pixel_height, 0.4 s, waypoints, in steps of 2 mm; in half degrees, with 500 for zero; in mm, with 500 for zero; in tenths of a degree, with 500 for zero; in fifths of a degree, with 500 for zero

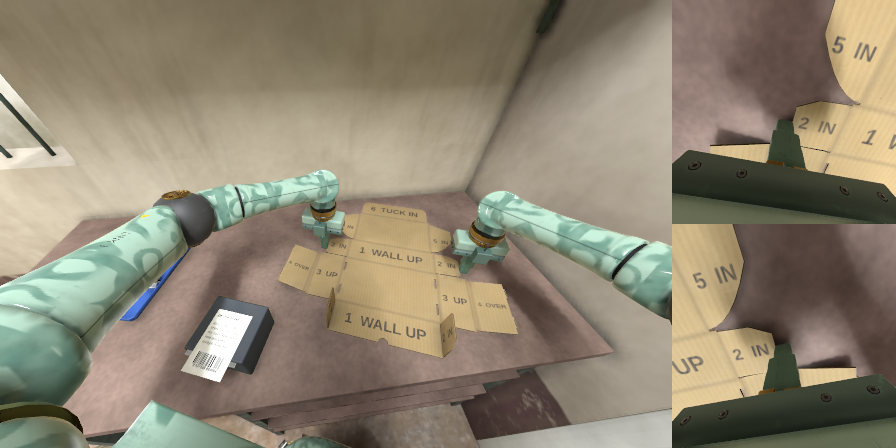R 352 511 367, 2 100 0, 97 -2 -23, 0. L -34 512 458, -1 100 0, 97 0 -24, 0. Base. Head 15 43. Camera 1375, 0 68 73, 100 0 0

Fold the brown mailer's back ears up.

R462259448501501502500 L328237448500501498500 B500500500
